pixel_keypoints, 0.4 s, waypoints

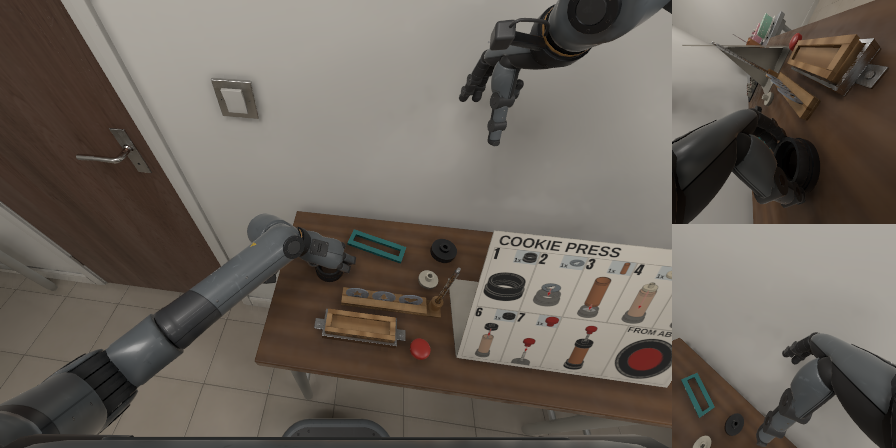R 234 -177 483, 0 60 80, -2 -80 60, 96, tips 17 -13 122, 29 106 123, 6 107 125, -13 40 67. L -9 100 769, 13 27 95, -98 -13 17, 59, tips 16 -2 124, 26 -79 125, 6 -76 125, -14 -43 57. Base. Head 0 53. Camera 698, 0 -61 -79

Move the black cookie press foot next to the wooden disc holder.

R684212502659369502637306502t500500500r500500500 L493547508488557505512563506t505460495i498518497m500515495r500500500 B500500505
